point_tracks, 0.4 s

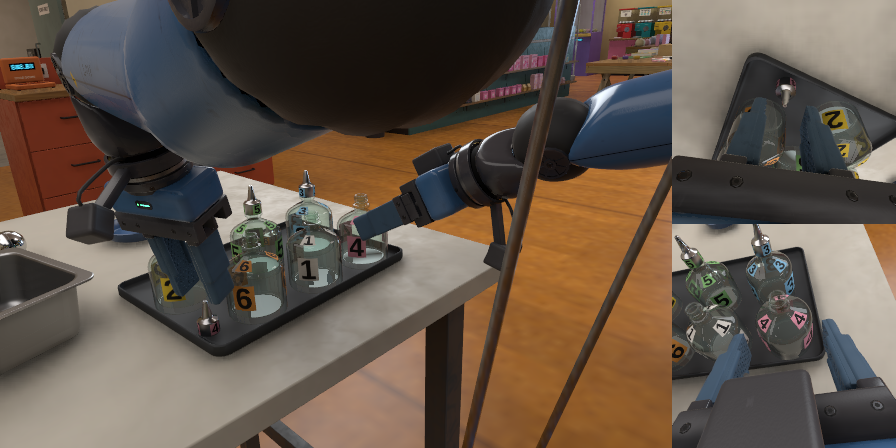R 63 -9 628, -61 30 73, 67 -29 68, 72. L -134 58 511, 17 82 55, -89 -12 45, 35. Base. Camera 282, -5 -94 -34
0: (464.8, 180.4, 0.540)
1: (362.7, 226.8, 0.596)
2: (408.4, 205.9, 0.659)
10: (157.7, 176.6, 0.445)
11: (180.0, 276.9, 0.523)
12: (222.4, 286.1, 0.498)
base: (0.000, 0.000, 0.000)

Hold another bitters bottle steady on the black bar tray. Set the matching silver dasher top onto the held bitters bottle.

0: (439.2, 191.6, 0.566)
1: (343.7, 235.0, 0.622)
2: (389.4, 214.2, 0.685)
10: (162.9, 216.3, 0.458)
11: (184.0, 308.7, 0.535)
12: (225.6, 319.1, 0.511)
